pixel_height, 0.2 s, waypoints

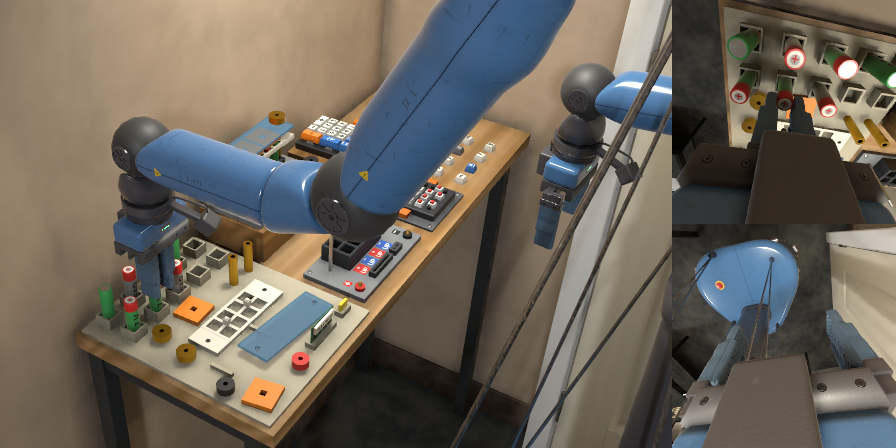R 363 777 1067, 0 100 0, 58 0 82, 94. L -225 805 935, 0 100 0, 52 1 85, 17. Base. Camera 876, 2 60 80, 100 -3 0

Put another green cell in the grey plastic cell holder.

R558221098 L157273087500500500496
